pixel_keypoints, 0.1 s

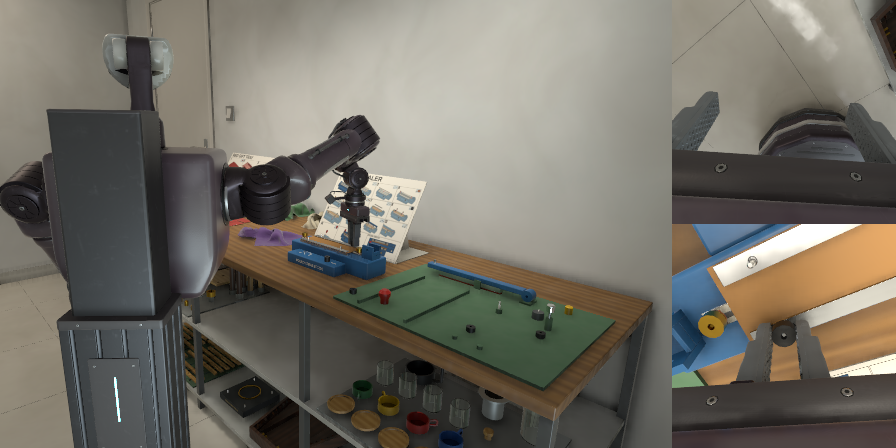R 58 56 1449, -2 97 23, -47 -22 86, 20. L -591 246 1449, -2 97 23, 100 1 7, 110. Base. Camera 1237, 2 -97 -23

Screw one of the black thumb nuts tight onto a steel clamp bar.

R518470500518525505517523495 L316559500339611500298611500 B500500500
